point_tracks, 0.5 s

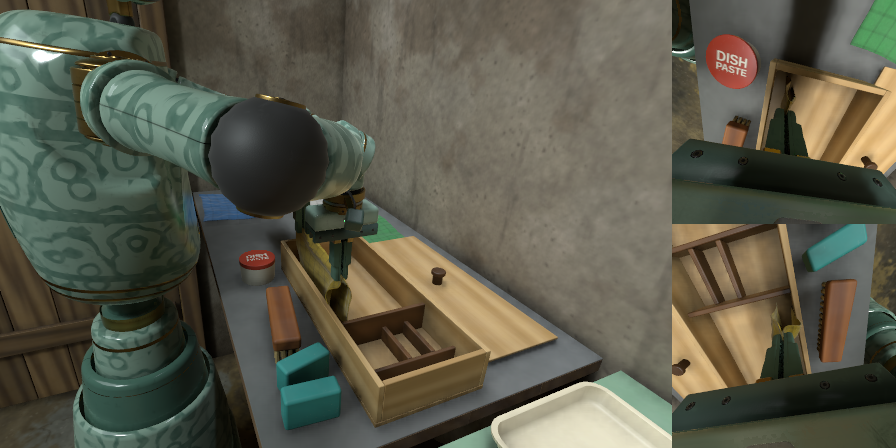R 6 83 661, -4 92 39, -92 12 -38, 3. L -75 5 836, -3 92 38, 92 -13 38, 3. Base. Camera 1263, 3 -92 -39
0: (341.5, 205.8, 0.613)
1: (344.3, 269.9, 0.665)
2: (332.2, 272.2, 0.656)
10: (300.3, 171.6, 0.790)
11: (305.4, 224.7, 0.840)
12: (295.5, 226.0, 0.831)
base: (0.000, 0.000, 0.000)

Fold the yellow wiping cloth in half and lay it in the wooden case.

0: (341.6, 205.8, 0.615)
1: (345.3, 269.9, 0.666)
2: (331.9, 272.4, 0.656)
10: (300.4, 171.7, 0.791)
11: (306.0, 224.7, 0.841)
12: (295.0, 226.1, 0.832)
